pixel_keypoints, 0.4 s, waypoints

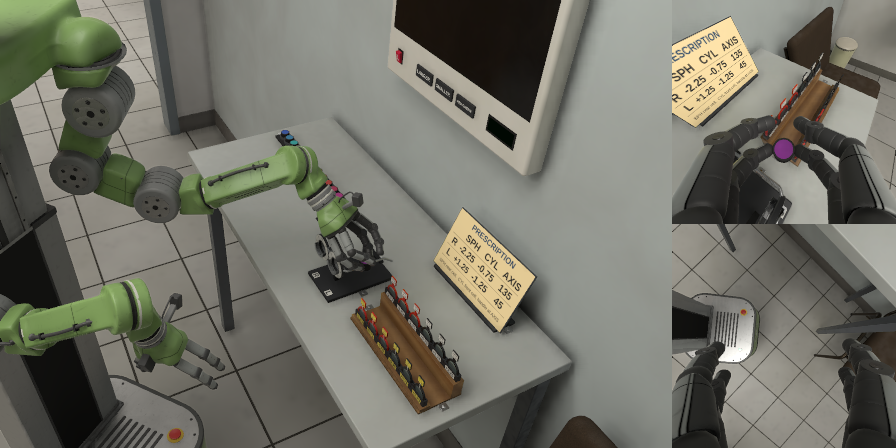R -296 271 1212, 14 56 81, 95 15 -27, 126, tips 18 -74 147, 18 74 147, -18 74 147, -18 -74 147. L 71 71 1363, 61 77 17, -50 54 -67, 20, tips 18 18 146, 18 -18 147, -18 -20 147, -18 20 147. Base. Camera 1100, 3 -77 -64

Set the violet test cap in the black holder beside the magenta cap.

R322672500312698500379723500 L495432549523501549532487548t500500500i500499500m500507497r500493498 B500500500
